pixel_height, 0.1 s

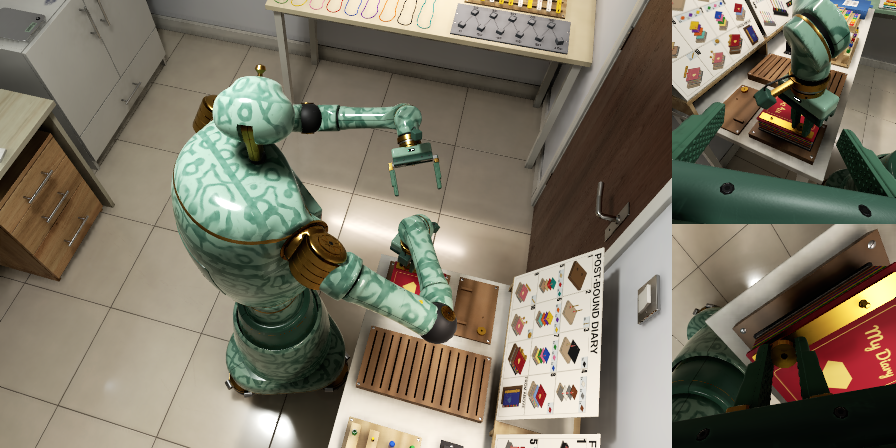R 191 1435 713, -1 100 0, 80 0 -60, 23. L 211 1247 862, 14 40 -90, -98 19 -7, 110. Base. Camera 1521, -1 86 51, 100 2 0

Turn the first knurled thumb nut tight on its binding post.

R407264087500553500478 L417187273500500500500
